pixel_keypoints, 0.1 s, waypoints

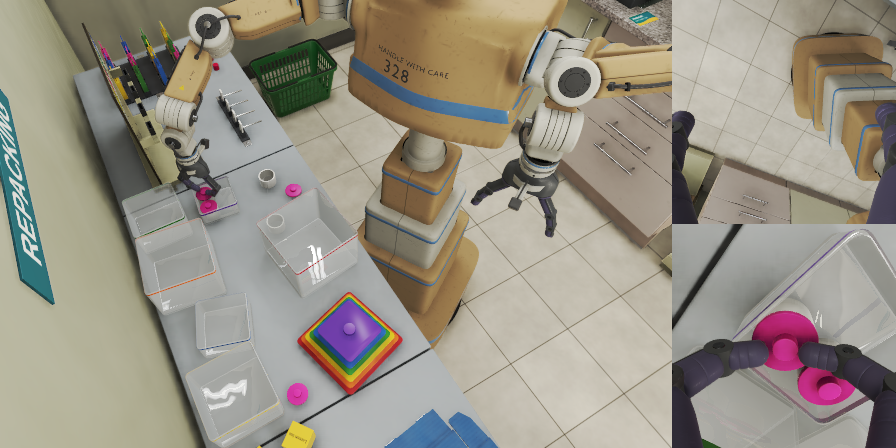R -375 -89 1348, 3 55 83, 93 30 -23, 19, tips 0 -18 130, 0 17 131. L 343 -17 925, 4 55 83, -85 -42 32, 126, tips 0 75 146, 0 -74 147. Base. Camera 1925, -4 -55 -83

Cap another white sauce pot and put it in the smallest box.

R356405492361444493375451491t500500500i500500500 L693427500 B500500500
